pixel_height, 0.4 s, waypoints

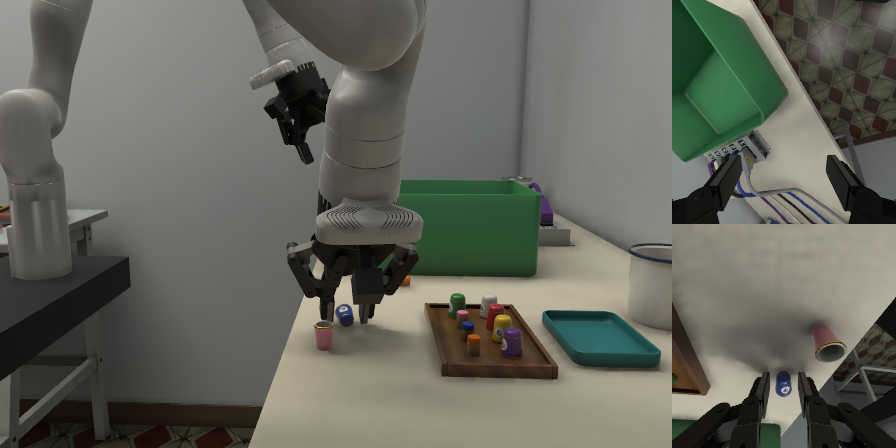R 12 202 612, -6 90 44, -99 -1 -13, 31. L -17 65 1046, 38 93 -1, -75 31 59, 85. Camera 232, 0 19 98, 100 0 0

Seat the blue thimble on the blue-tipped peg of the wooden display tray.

R346304028499501499483 L325149167500500501500
